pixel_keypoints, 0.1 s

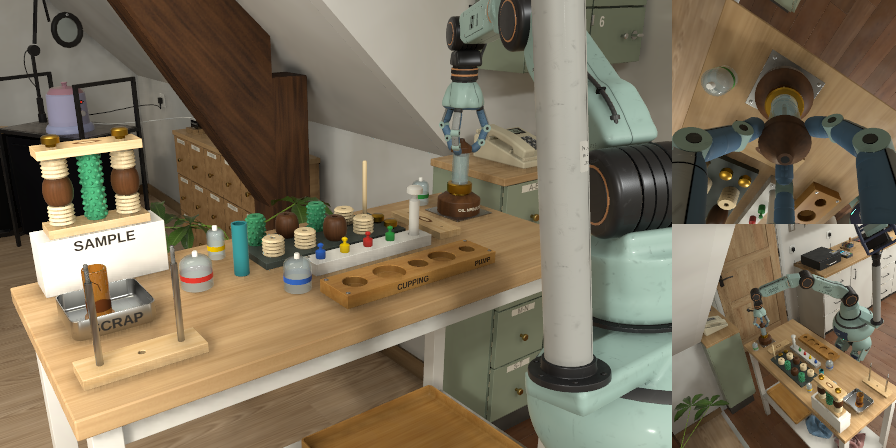R 288 -178 1499, 2 95 33, 57 26 -78, 42, tips 0 -28 145, 25 15 146, -25 15 146. Base. Camera 482, -1 -95 -33

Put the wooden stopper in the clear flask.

R626304500613378501634386498t500496500i503502500m497502500
